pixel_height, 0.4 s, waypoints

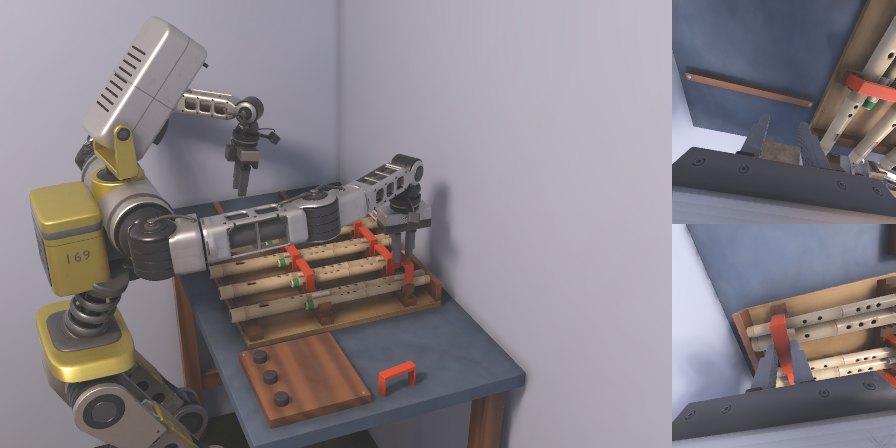R 148 867 1542, 0 100 0, -93 0 -37, 19. L -251 841 1854, -16 98 -6, 37 0 -93, 40. Base. Camera 988, 0 45 89, 100 0 0

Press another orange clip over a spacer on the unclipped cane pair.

R401265095500500501491 L239187147 B500500500
